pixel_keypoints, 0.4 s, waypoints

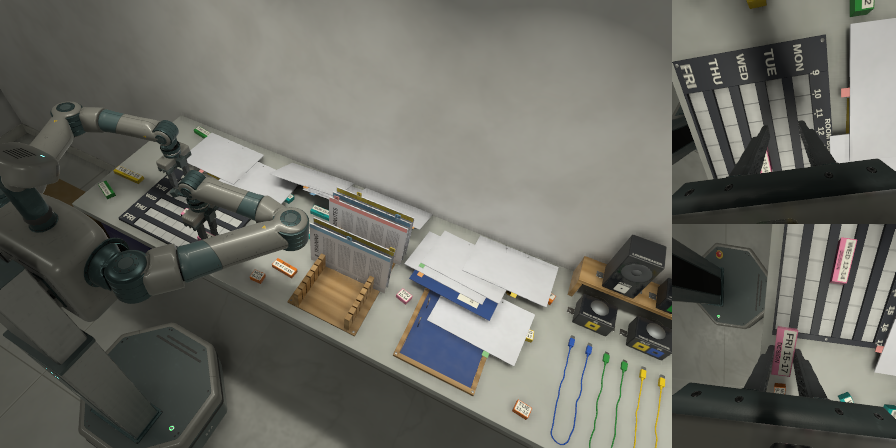R -432 48 1572, -1 64 77, 49 -66 56, 35. L -600 -153 1793, -2 64 77, 49 -67 56, 54. Base. Camera 1387, 2 -63 -77

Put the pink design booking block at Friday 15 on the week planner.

R353495539357533539365520535 L334379538348405536336421537 B500500500
